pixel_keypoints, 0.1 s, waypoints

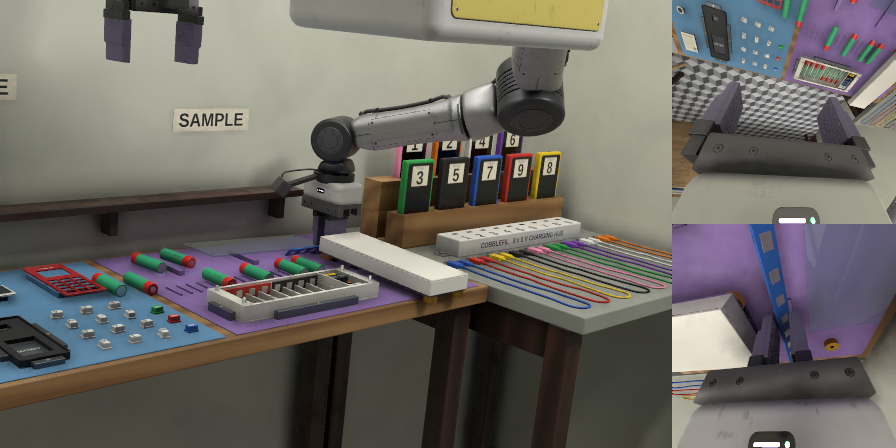R -13 26 1602, -9 97 22, -67 -22 71, 16. L -230 -216 1183, -9 97 22, 68 -10 73, 94. Base. Camera 405, 9 -97 -22

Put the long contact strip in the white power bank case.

R495417501496524502483517502 L322117501 B500500500
